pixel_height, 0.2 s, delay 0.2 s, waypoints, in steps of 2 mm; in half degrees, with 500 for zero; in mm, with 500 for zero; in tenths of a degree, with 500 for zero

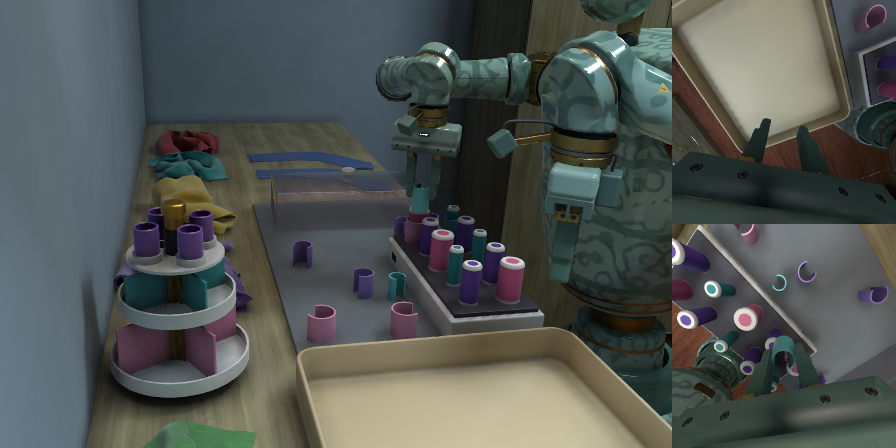R 164 372 1138, -1 100 0, -95 -1 31, 28. L 267 310 702, 0 100 -1, 41 1 91, 37. Base. Camera 1331, 1 36 93, 100 -4 0

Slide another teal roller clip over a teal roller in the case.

R473199480500551499489 L561261511500500500500 B500500500
